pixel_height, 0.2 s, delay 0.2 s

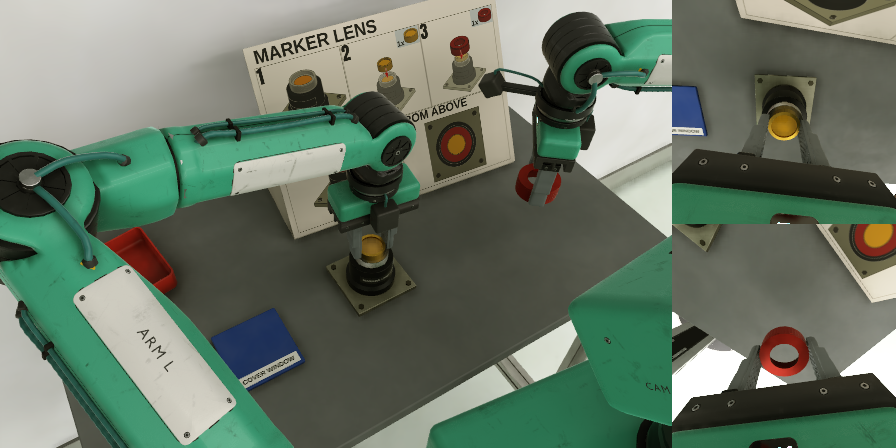R 270 615 600, 0 100 0, 19 0 98, 57. L 36 671 535, 0 100 0, 93 0 38, 38. Camera 757, -2 76 65, 100 2 0

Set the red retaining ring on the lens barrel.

R536179142500500500490 L371243084501500500518
